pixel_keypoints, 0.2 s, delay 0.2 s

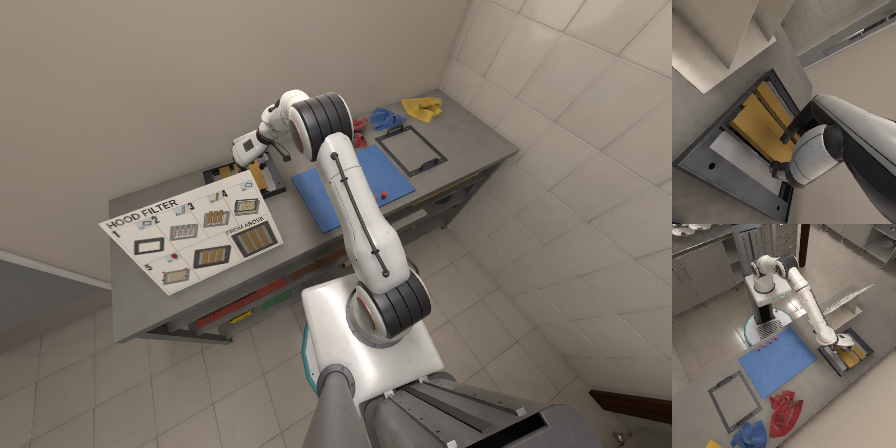R -353 -236 965, -18 16 97, -90 37 -23, 24, tips 20 34 177, 21 94 178, 9 64 89, -14 61 80, -31 59 72. Base. Camera 1640, 0 -50 -87

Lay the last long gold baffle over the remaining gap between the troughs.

R413400505422417503415419506t500515497i502486496m500500500r500500500l501499500 B500500500
